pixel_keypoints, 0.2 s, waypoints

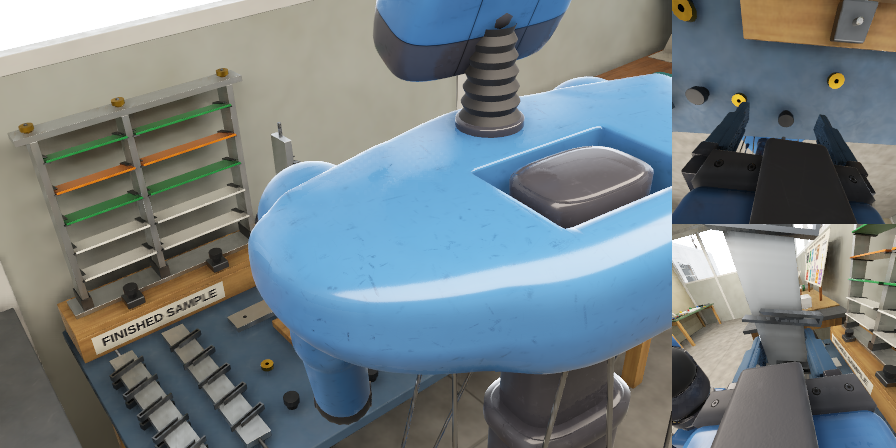R -94 -30 1482, -82 34 -47, -57 -39 72, 56. L 33 233 1477, 7 85 52, 87 -31 38, 94. Base. Camera 1074, -7 -85 -52

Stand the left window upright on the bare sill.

R501454502464489505448472500 L510593500
